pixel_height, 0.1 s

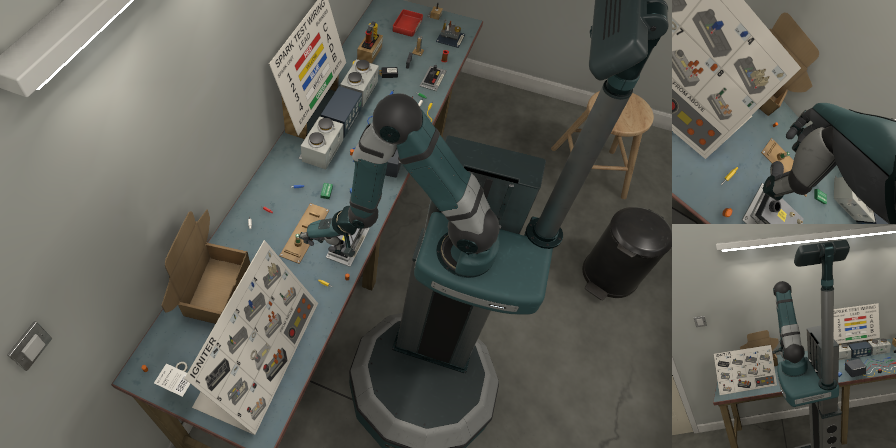R -46 1407 899, 1 100 3, -94 0 33, 26, tips 16 18 107, 17 76 107, 6 44 74. Base. Camera 1614, 0 82 57, 100 0 0

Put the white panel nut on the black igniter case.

R320247206500500500501t500500500i500499500m500500499 B540500516
